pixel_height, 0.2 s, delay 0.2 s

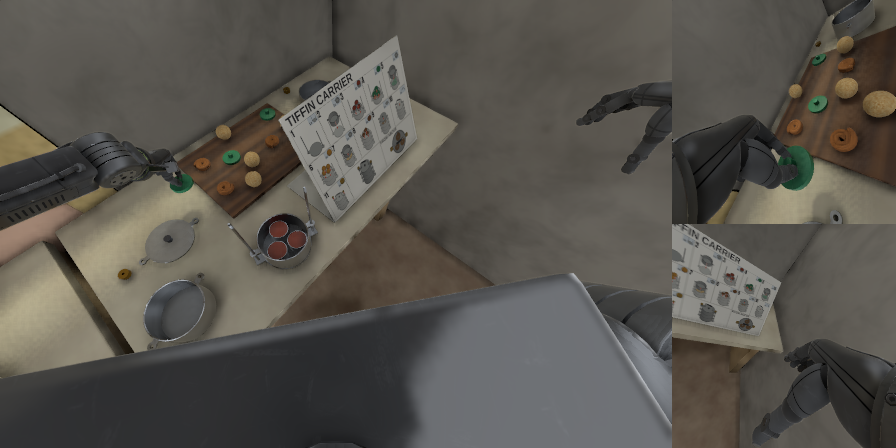R 412 277 283, 0 100 0, -17 0 98, 81, tips 13 -11 103, 18 89 104, 3 90 105, -11 90 102, -24 88 86. L -388 491 376, 0 100 0, 24 0 -97, 2, tips 13 -30 104, 13 -50 105, 5 -38 53, -8 -35 47, -18 -35 43. Base. Camera 614, 0 89 46, 100 0 0

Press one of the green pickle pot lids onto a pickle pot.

R606141337 L203182162500506500498t501488496i502511496m500500500r500501501l500500500 B500500500
